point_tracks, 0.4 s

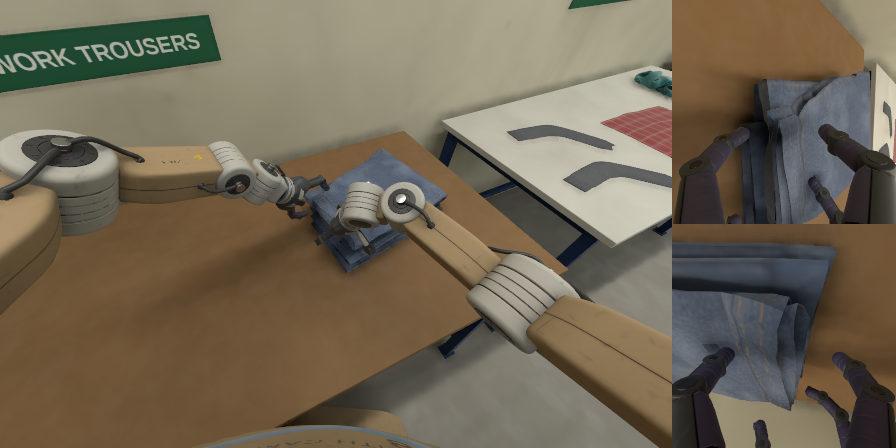R 10 15 706, -16 20 97, -84 48 -24, 108, tips 0 -63 146, 0 62 147. L -58 -63 736, 38 7 92, 65 -73 -22, 76, tips 0 46 146, 0 -46 146. Base. Head 3 49. Camera 1415, 0 -66 -75
0: (348.8, 219.0, 0.590)
1: (359.3, 217.1, 0.721)
2: (317.8, 241.1, 0.690)
3: (0.000, -0.063, 0.146)
4: (0.000, 0.062, 0.147)
10: (289.8, 191.9, 0.626)
11: (325.0, 186.2, 0.726)
12: (302.5, 212.6, 0.747)
13: (0.000, 0.046, 0.146)
14: (0.000, -0.046, 0.146)
base: (0.000, 0.000, 0.000)
head: (0.058, 0.848)

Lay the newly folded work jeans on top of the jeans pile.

0: (348.8, 219.5, 0.591)
1: (356.6, 219.3, 0.721)
2: (320.0, 240.2, 0.693)
3: (0.000, -0.057, 0.148)
10: (284.4, 192.9, 0.618)
11: (320.4, 187.7, 0.719)
12: (297.5, 214.0, 0.738)
